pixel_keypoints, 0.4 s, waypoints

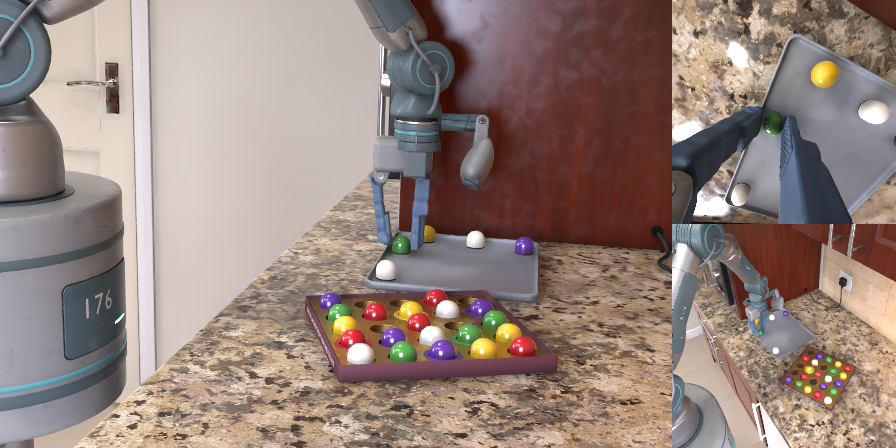R 109 23 1378, -3 97 22, 100 5 -7, 27. Camera 361, 2 -97 -23

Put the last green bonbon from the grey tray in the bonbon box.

R578400500559521500589523500
